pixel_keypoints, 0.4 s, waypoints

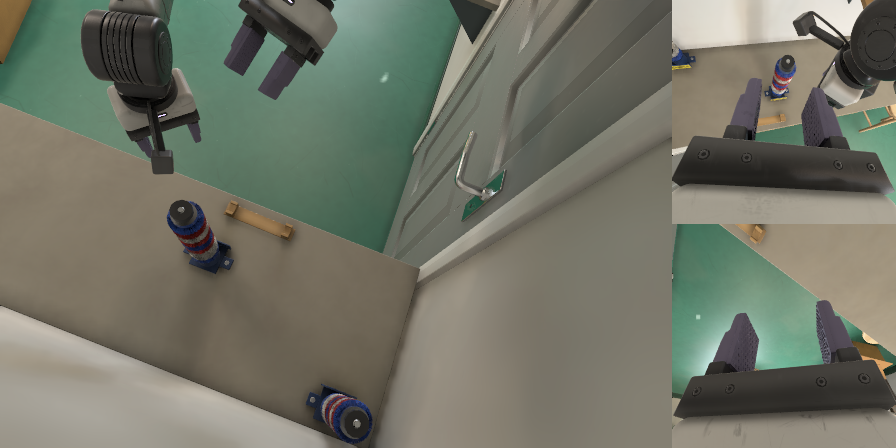R -251 -133 600, -14 34 93, -88 38 -27, 60. L -97 -180 478, -58 78 22, -78 -61 11, 43. Base. Camera 841, 13 -35 -93

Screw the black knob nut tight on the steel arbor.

R306237530356313524305336525 L475144499 B500500500
